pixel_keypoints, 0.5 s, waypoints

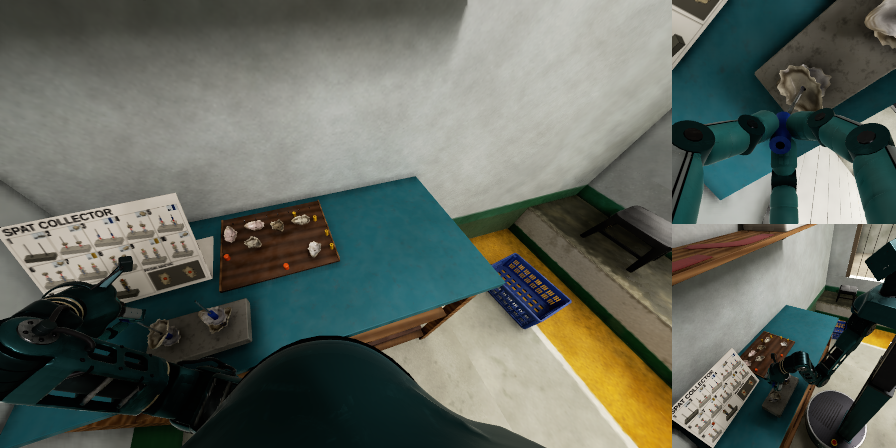R -437 198 468, -16 46 87, 58 76 -30, 8, tips 0 -13 152, 10 6 152, -11 6 151. Base. Camera 707, 0 -64 -77

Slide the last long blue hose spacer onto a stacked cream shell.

R283653669316652630319663637t500513493i489490493m511490493 B500500500
